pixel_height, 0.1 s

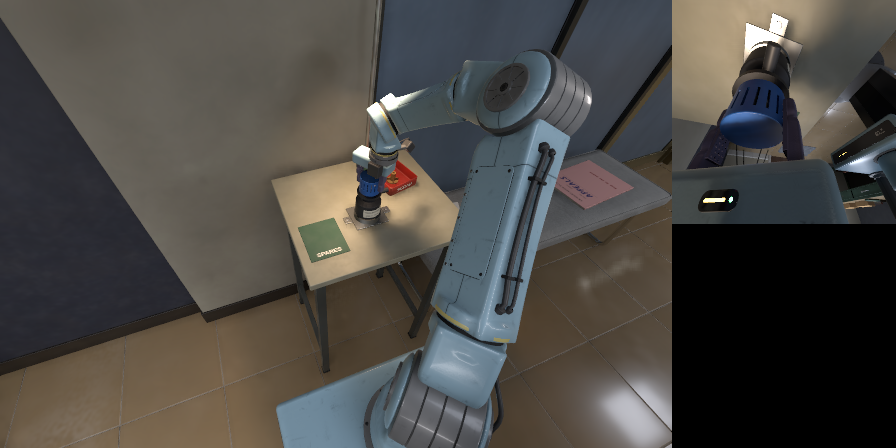R 113 551 625, 0 100 0, 79 0 -62, 56. Base. Camera 680, 0 75 67, 100 0 0

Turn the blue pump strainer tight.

R374187128500552500491 B500500500
